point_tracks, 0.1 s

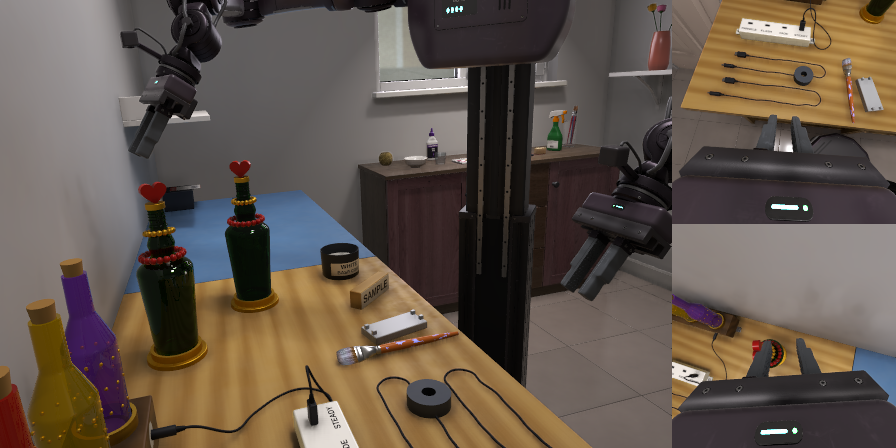R -316 -122 798, -41 91 -9, -59 -19 79, 35. L 315 79 634, -56 83 3, -31 -24 92, 20. Base. Camera 429, -6 -96 -27
0: (172.6, 82.1, 0.808)
1: (144.8, 148.6, 0.776)
2: (135.5, 146.4, 0.819)
10: (633.8, 207.0, 0.631)
11: (568.2, 278.8, 0.652)
12: (592.0, 289.8, 0.615)
base: (0.000, 0.000, 0.000)

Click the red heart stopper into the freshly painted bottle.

done
